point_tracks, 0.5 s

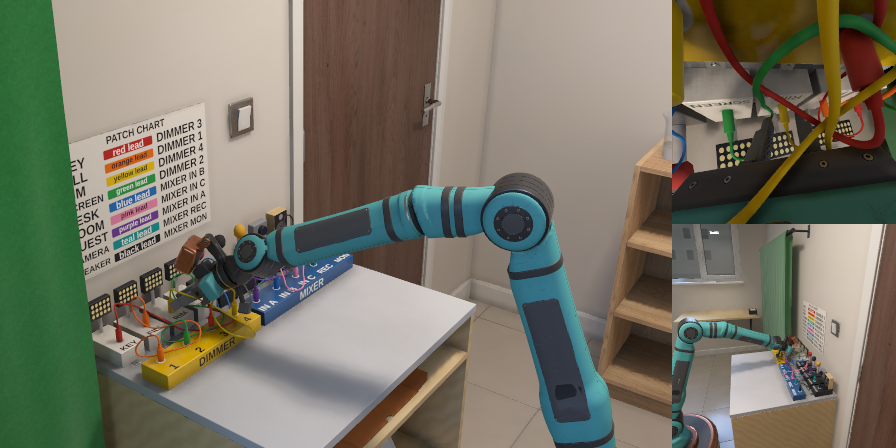R -345 167 1752, -82 45 35, -17 40 -90, 30. Camera 949, 2 -91 -41
0: (220.3, 275.7, 1.710)
1: (182.1, 293.4, 1.775)
2: (174.3, 304.6, 1.729)

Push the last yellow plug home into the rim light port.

0: (248.2, 243.5, 1.635)
1: (214.6, 266.8, 1.711)
2: (205.0, 277.5, 1.667)
